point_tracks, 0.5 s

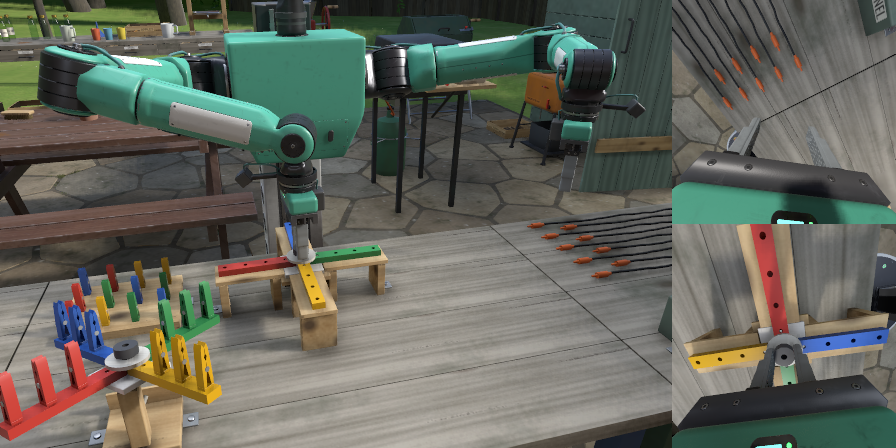R -66 44 940, 1 90 44, -26 -42 87, 27. L 457 -91 1006, 1 89 45, -42 41 -81, 68. Base. Camera 566, -1 -90 -44
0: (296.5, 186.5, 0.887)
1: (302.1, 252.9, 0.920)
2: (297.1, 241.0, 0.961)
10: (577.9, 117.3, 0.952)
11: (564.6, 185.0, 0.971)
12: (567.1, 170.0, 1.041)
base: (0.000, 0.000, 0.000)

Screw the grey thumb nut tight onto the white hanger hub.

0: (296.7, 186.9, 0.888)
1: (302.6, 255.2, 0.914)
2: (296.7, 239.5, 0.968)
10: (578.0, 117.3, 0.952)
11: (564.7, 185.0, 0.971)
12: (567.2, 170.0, 1.041)
